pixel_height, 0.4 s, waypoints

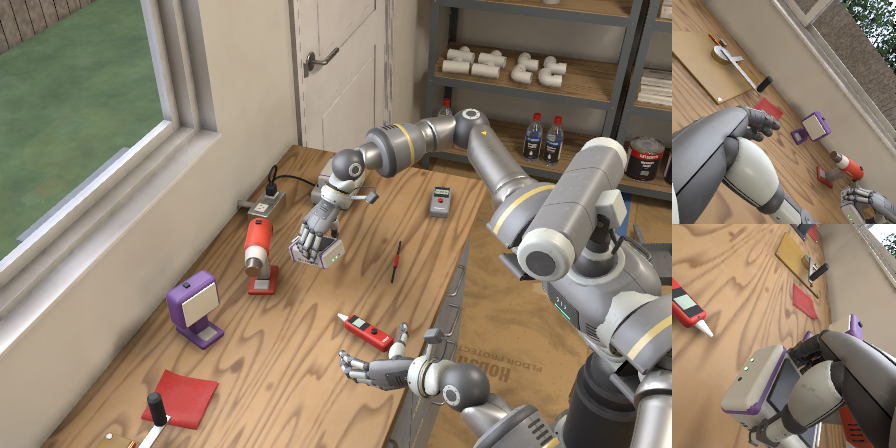R -59 1054 1267, -7 99 8, -61 1 -79, 71, tips 13 -3 105, 18 83 106, 4 79 105, -10 79 103, -23 80 90. L 38 904 838, -22 18 96, 91 -32 27, 81, tips 13 18 100, 18 -95 101, 3 -97 101, -11 -98 98, -24 -95 81. Camera 1179, -2 61 79, 100 3 0

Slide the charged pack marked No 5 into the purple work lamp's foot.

R335266146490527483484t498542497i500478502m500485498r500491500l499500500 L382352229522498503500t500500500i500500500m500500501r500501500l500500500
